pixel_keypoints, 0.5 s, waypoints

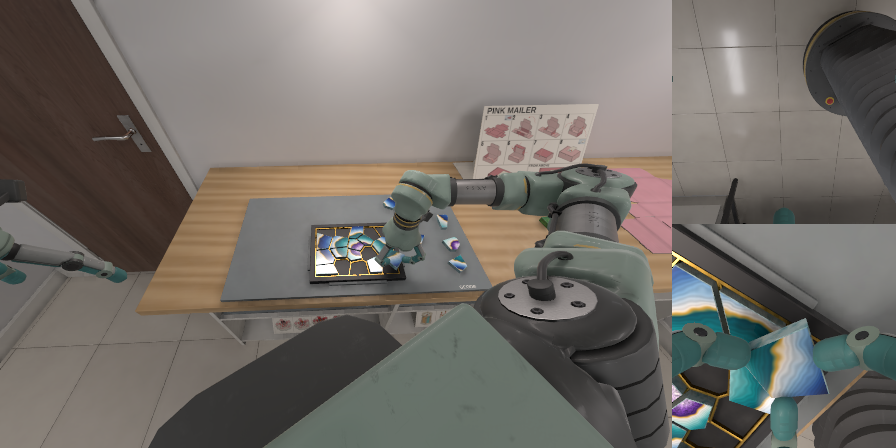R 162 94 659, 0 67 75, 10 74 -66, 41, tips 0 -31 133, 24 14 132, -24 14 132. L -380 103 304, 0 67 74, 86 -38 34, 142, tips 0 82 147, 71 -41 147, -71 -41 147. Base. Head -31 48. Camera 612, 0 -67 -75

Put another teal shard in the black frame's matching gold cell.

R527516499528548486518564514t500508497i491493495m509493495 L111537498 B500500500 E501500
